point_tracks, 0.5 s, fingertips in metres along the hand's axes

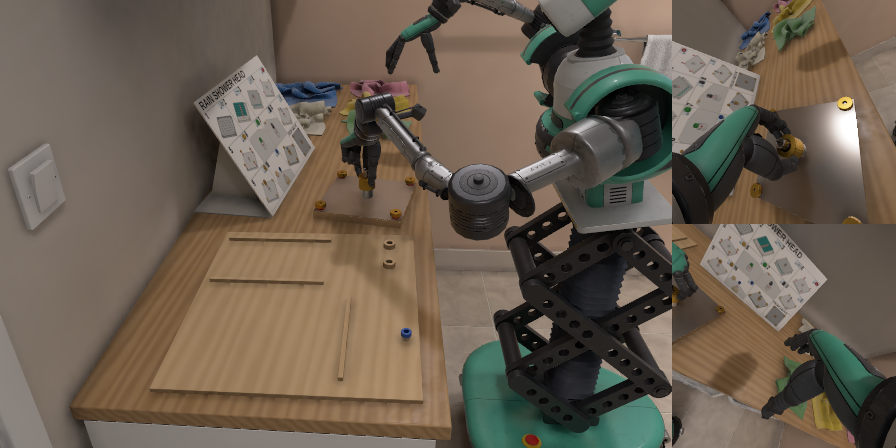R 201 -403 1495, 3 87 49, -99 -2 10, 96, tips 15 -12 123, 21 106 124, 4 106 125, -13 107 122, -28 104 102. L 71 -110 1324, 3 87 49, 26 46 -85, 36, tips 18 -22 124, 24 -72 125, 6 -73 125, -10 -40 62, -22 -40 55. Base. Camera 625, -3 -87 -49
0: (414.0, 19.6, 1.437)
1: (434.9, 67.8, 1.489)
2: (389.9, 68.1, 1.501)
3 thumb: (0.015, -0.012, 0.123)
4 index: (0.021, 0.106, 0.124)
5 middle: (0.004, 0.106, 0.125)
6 ring: (-0.013, 0.107, 0.122)
7 little: (-0.028, 0.104, 0.102)
10: (365.6, 125.2, 1.266)
11: (369.5, 179.9, 1.300)
12: (362.2, 170.4, 1.348)
13 thumb: (0.018, -0.022, 0.124)
14 index: (0.024, -0.072, 0.125)
15 middle: (0.006, -0.073, 0.125)
16 ring: (-0.010, -0.040, 0.062)
17 little: (-0.022, -0.040, 0.055)
base: (0.000, 0.000, 0.000)

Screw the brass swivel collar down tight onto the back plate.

0: (414.1, 19.6, 1.437)
1: (435.0, 67.7, 1.490)
2: (390.0, 68.0, 1.501)
10: (365.7, 124.8, 1.266)
11: (378.2, 175.3, 1.320)
12: (354.1, 173.7, 1.331)
13 thumb: (0.016, -0.023, 0.124)
15 middle: (0.006, -0.071, 0.125)
16 ring: (-0.010, -0.040, 0.064)
17 little: (-0.021, -0.039, 0.058)
